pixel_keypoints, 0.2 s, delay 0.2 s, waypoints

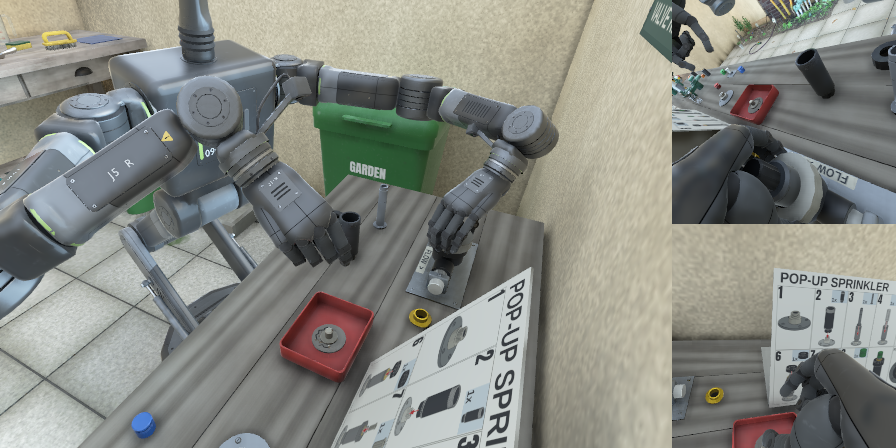R -6 32 506, 33 60 73, 57 49 -66, 24, tips 15 20 124, 16 74 125, 7 44 74, -10 40 66, -22 39 59. L 223 22 716, -3 81 58, 89 -25 39, 67, tips 12 -6 125, 22 -89 125, 4 -88 125, -13 -82 122, -27 -84 109. Base. Camera 511, 2 -81 -58

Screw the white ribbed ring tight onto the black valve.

R458445500486522497503546503t500500500i500499500m500500500r500500500l500500500 L628433500629507498600523503t500501500i500499500m500499500r500499500 B500500500
